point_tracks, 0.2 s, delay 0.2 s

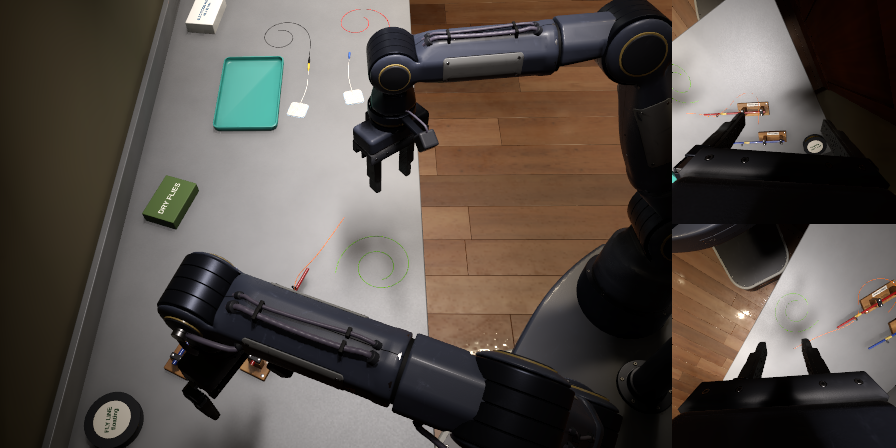R 88 -79 1008, 5 63 77, -81 48 -33, 50. L -124 193 809, 5 54 84, -57 71 -42, 110. Camera 1011, -5 -54 -84
0: (390.3, 118.1, 0.915)
1: (405.9, 164.9, 1.019)
2: (372.2, 184.2, 0.996)
10: (221.5, 335.2, 0.708)
11: (207.3, 412.9, 0.781)
12: (270.5, 332.2, 0.836)

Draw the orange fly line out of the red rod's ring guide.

0: (369.0, 134.2, 0.945)
1: (379.4, 189.3, 1.034)
2: (357.1, 195.1, 1.026)
10: (221.4, 335.2, 0.708)
11: (207.2, 412.9, 0.781)
12: (270.4, 332.3, 0.837)
